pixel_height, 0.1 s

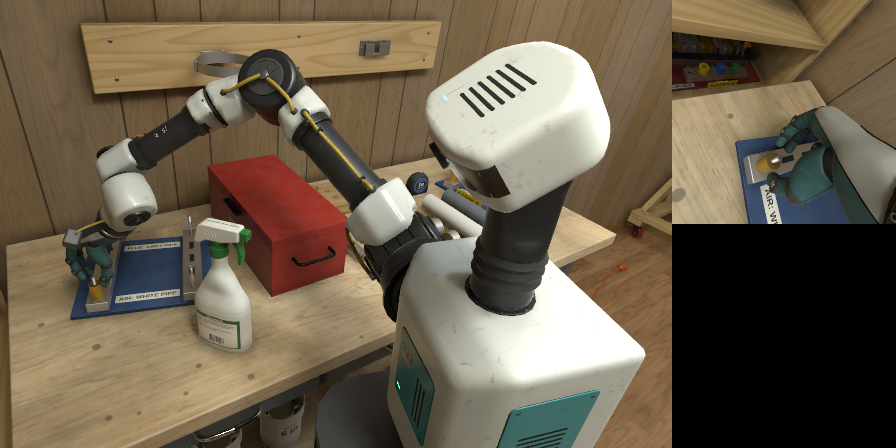R -421 584 680, -3 100 -1, -92 -3 40, 34, tips 15 23 124, 24 71 125, 6 71 125, -10 40 63, -22 40 58. Base. Camera 666, 4 53 85, 100 -8 0

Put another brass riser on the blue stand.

R095250139500505500502t500499500i500502500m500501500r500500502l500500500 B500500500
